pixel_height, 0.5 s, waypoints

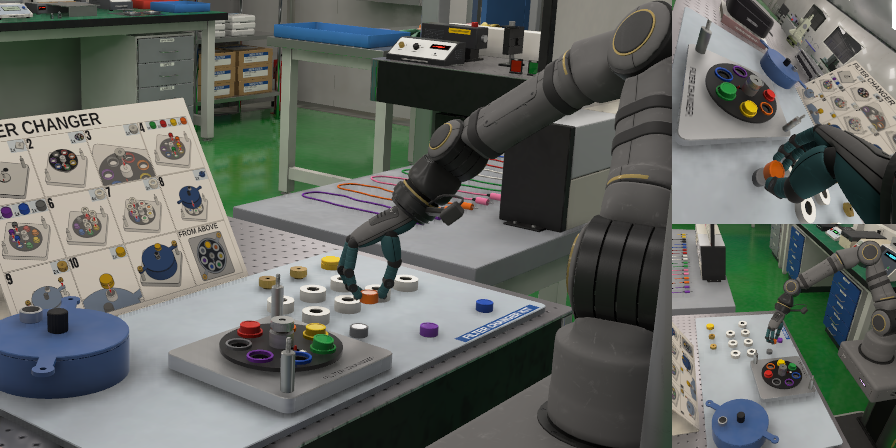R 63 459 1394, 1 100 0, -100 1 4, 18, tips 13 24 104, 21 55 105, 5 55 105. Base. Camera 537, 1 26 97, 100 -4 0

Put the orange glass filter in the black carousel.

R292299082500503501485t501511497i498495499m500494498 B500500500
